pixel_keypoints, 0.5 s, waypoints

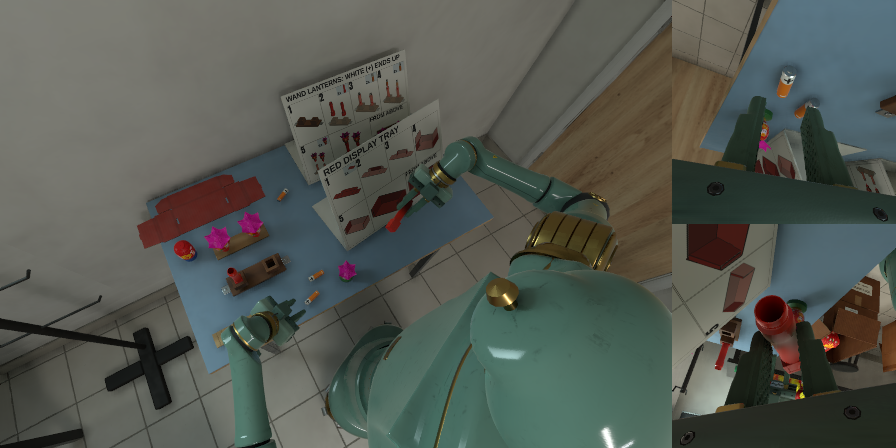R 191 -41 940, -58 61 54, 77 63 11, 21. L -107 225 909, 43 -8 90, -70 -65 28, 29. Base. Camera 997, 3 -41 -91

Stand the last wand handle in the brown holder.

R561443450525485445530488454 L432647500453614500466634500 B500500500
